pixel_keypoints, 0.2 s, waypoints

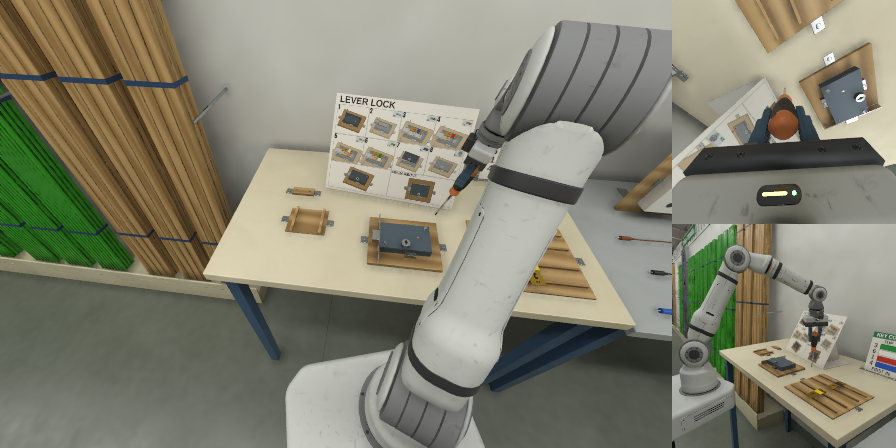R 339 -123 725, -13 59 80, -55 62 -55, 33. Base. Camera 1506, 0 -66 -75

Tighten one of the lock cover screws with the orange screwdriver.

R656357463631410465626423471 B500500500
